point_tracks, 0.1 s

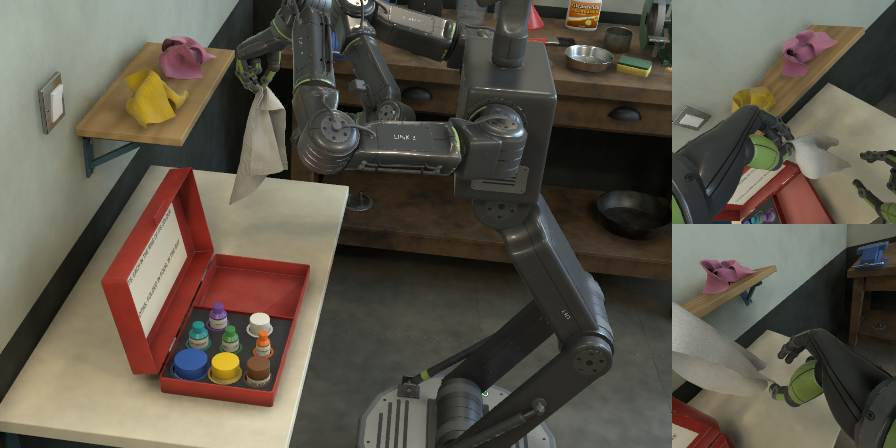R -73 -167 1978, -81 57 11, -26 -53 81, 42, tips 15 18 124, 24 75 126, 6 75 125, -10 40 66, -21 39 59. L -152 -273 1849, -5 84 54, 94 22 -26, 0, tips 19 -45 122, 25 -58 125, 5 -52 122, -10 -43 56, -22 -42 51. Base. Camera 1965, 5 -85 -53
0: (346.7, 111.6, 1.965)
1: (304.0, 151.2, 1.953)
2: (297.4, 137.9, 2.003)
3: (0.015, 0.018, 0.124)
4: (0.024, 0.075, 0.126)
5: (0.006, 0.075, 0.125)
6: (-0.010, 0.040, 0.066)
7: (-0.021, 0.039, 0.059)
10: (259.1, 27.8, 1.785)
11: (263.2, 86.3, 1.847)
12: (253.9, 84.5, 1.852)
13: (0.019, -0.045, 0.122)
14: (0.025, -0.058, 0.125)
15: (0.005, -0.052, 0.122)
16: (-0.010, -0.043, 0.056)
17: (-0.022, -0.042, 0.051)
base: (0.000, 0.000, 0.000)

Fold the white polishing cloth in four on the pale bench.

0: (344.6, 112.9, 1.965)
1: (301.8, 152.5, 1.953)
2: (295.3, 139.2, 2.003)
3: (0.015, 0.019, 0.124)
6: (-0.010, 0.040, 0.067)
7: (-0.021, 0.039, 0.060)
10: (259.1, 27.7, 1.785)
11: (263.2, 86.4, 1.847)
12: (253.9, 84.5, 1.852)
13: (0.019, -0.070, 0.108)
14: (0.021, -0.042, 0.118)
15: (0.005, -0.044, 0.118)
17: (-0.021, -0.041, 0.052)
